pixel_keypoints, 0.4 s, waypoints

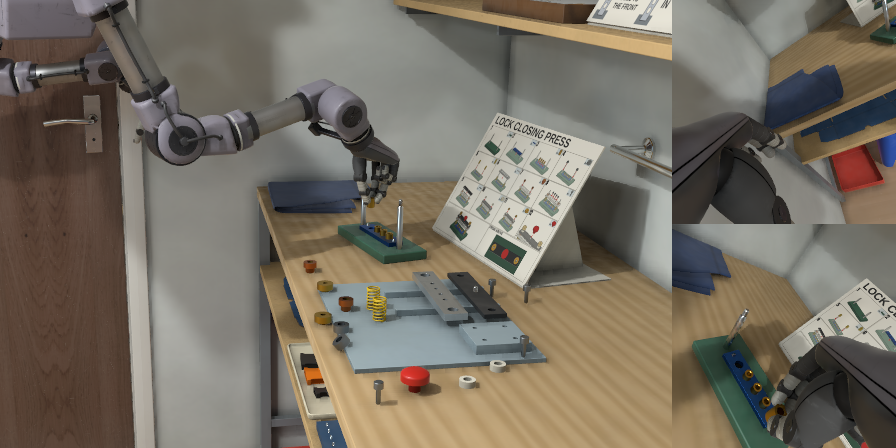R 71 -56 1916, 1 96 29, 64 -23 73, 8, tips 15 34 124, 21 59 125, 5 56 126, -12 42 56, -28 40 51. L -424 -212 2278, -1 96 27, -89 11 -44, 96, tips 15 12 123, 26 -105 124, 5 -106 125, -16 -106 122, -40 -102 103. Base. Camera 589, 1 -96 -27

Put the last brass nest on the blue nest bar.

R536385551533468552537465550t500510497i500494498m500494497r500501500l500500500 L324295500302371500348366500t500500500 B500500500
